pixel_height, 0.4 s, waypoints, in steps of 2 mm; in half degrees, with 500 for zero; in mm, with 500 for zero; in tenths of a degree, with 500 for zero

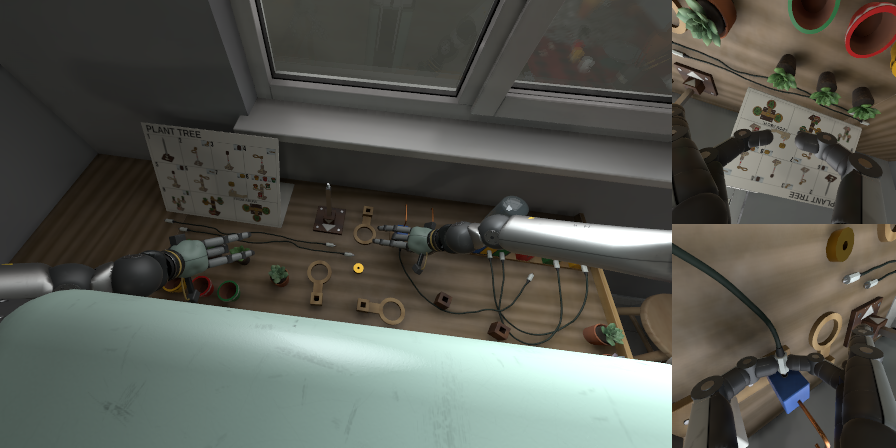R 199 754 342, -44 84 30, -84 -51 20, 6, tips 0 -14 128, 23 83 144, 0 9 130, -23 77 146. L -316 615 267, 9 81 57, -98 16 -8, 22, tips 0 21 129, 23 -103 129, 0 -19 131, -23 -103 129. Base. Camera 1555, 0 88 48, 100 0 0

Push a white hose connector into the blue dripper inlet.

R398242402500500500494t500508496i500505496m500486490r500500500 L212248470500500500501t500500500i500499499m500499500r500500500 B500501500
